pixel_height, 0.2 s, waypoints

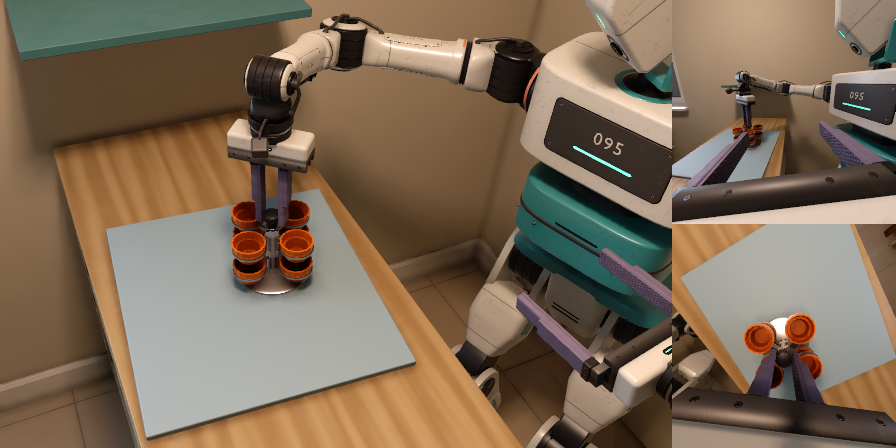R -67 761 890, 0 100 0, -97 0 26, 28. L 331 618 613, -49 7 87, 86 -14 49, 128. Camera 901, 4 66 75, 100 -5 0

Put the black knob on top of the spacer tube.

R271215135500520500472 L567281283
